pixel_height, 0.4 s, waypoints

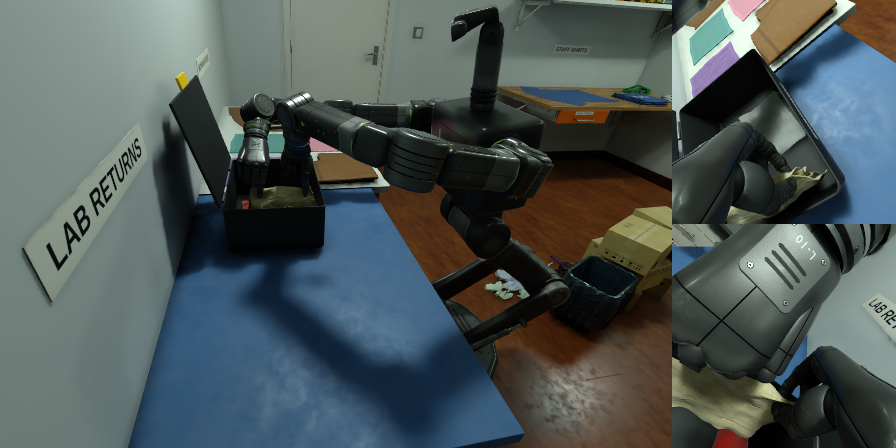R -175 419 796, -7 98 -20, 17 -19 -97, 0, tips 16 39 123, 16 55 124, 6 45 63, -10 43 56, -22 42 51. L -60 419 817, 9 95 -29, 17 -30 -94, 0, tips 15 -39 123, 16 -54 124, 7 -45 63, -10 -43 56, -22 -41 51. Base. Camera 577, 3 53 84, 100 -5 0

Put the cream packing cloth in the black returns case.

R260198144496499498500t501512496i502488495m500500500r500500500l501499501 L305196145490499497500t501488496i502513495m500500500r500500500l501501500 B500500500
